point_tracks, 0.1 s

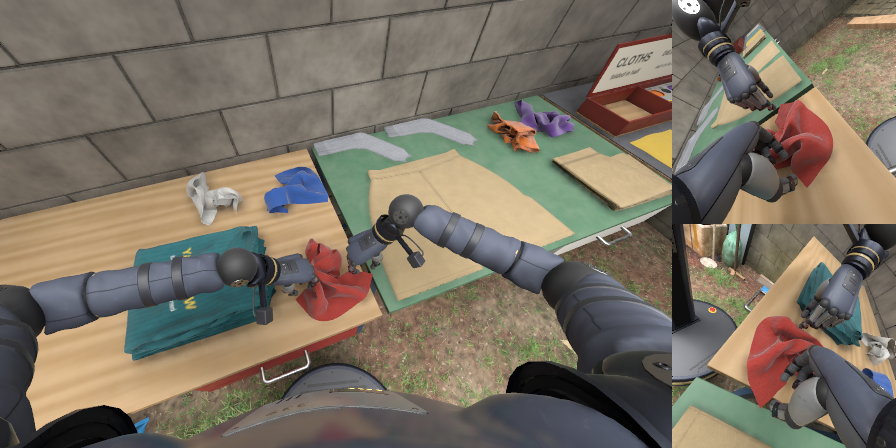R 78 120 698, 13 54 83, -96 29 -4, 18, tips 15 24 124, 15 70 125, 6 43 74, -10 40 66, -21 39 59. L -86 168 663, 0 57 82, -91 34 -24, 14, tips 15 -27 125, 15 -67 125, 6 -43 74, -10 -40 66, -22 -39 60. Base. Head -5 55. Camera 1496, 0 -57 -82
0: (361.9, 246.9, 0.598)
1: (370.4, 265.3, 0.698)
2: (357.2, 269.4, 0.697)
3: (0.015, 0.024, 0.124)
4: (0.015, 0.070, 0.125)
5: (0.006, 0.043, 0.074)
6: (-0.010, 0.040, 0.066)
7: (-0.021, 0.039, 0.059)
10: (295.9, 268.2, 0.564)
11: (295.5, 290.7, 0.659)
12: (307.7, 285.5, 0.667)
13: (0.015, -0.027, 0.125)
14: (0.015, -0.067, 0.125)
15: (0.006, -0.043, 0.074)
16: (-0.010, -0.040, 0.066)
17: (-0.022, -0.039, 0.060)
base: (0.000, 0.000, 0.000)
head: (-0.087, 0.960)

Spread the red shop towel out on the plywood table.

0: (362.0, 247.2, 0.599)
1: (370.6, 265.6, 0.700)
2: (357.2, 269.7, 0.698)
3: (0.015, 0.023, 0.124)
4: (0.015, 0.069, 0.125)
5: (0.006, 0.044, 0.074)
7: (-0.021, 0.038, 0.059)
10: (296.0, 268.5, 0.566)
11: (295.7, 291.0, 0.660)
12: (307.8, 285.8, 0.668)
15: (0.006, -0.043, 0.075)
16: (-0.010, -0.041, 0.066)
head: (-0.085, 0.960)
